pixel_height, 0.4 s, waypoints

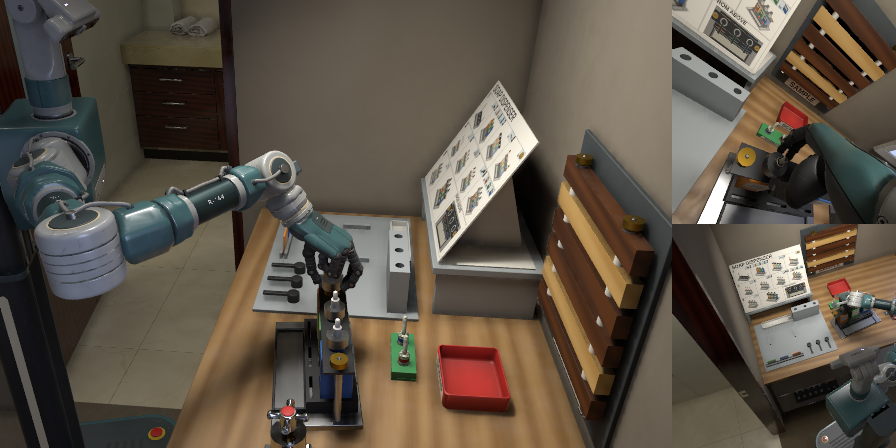R 3 595 904, -1 100 0, 99 1 -17, 36, tips 16 24 124, 25 76 125, 6 75 125, -10 42 56, -22 40 52. Base. Camera 750, 1 47 88, 100 -2 0

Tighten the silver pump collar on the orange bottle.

R329278155501414499503t500497500i499499500m500500500r500499503l500500503 B500500500
